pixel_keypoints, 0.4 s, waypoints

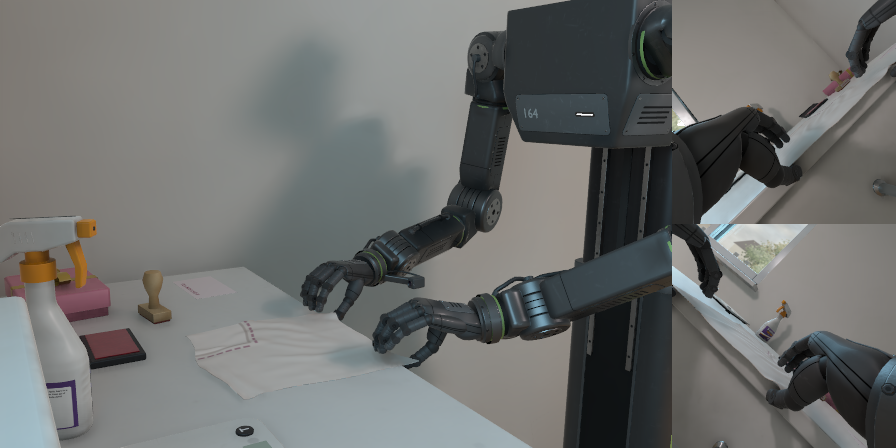R -16 139 1013, -48 79 -38, -47 -59 -65, 33, tips 13 16 104, 18 62 105, 3 62 106, -10 63 102, -23 65 92. L 75 170 848, -70 71 4, 70 68 23, 34, tips 13 -16 104, 18 -62 105, 3 -63 106, -10 -63 102, -23 -65 92. Camera 1196, 0 -98 -19

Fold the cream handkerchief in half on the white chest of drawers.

R524528497496631496481608499t500500500i500500500m500500500r500500500l500501500 L620582497569697497541658497t500500500r500500500l500500500
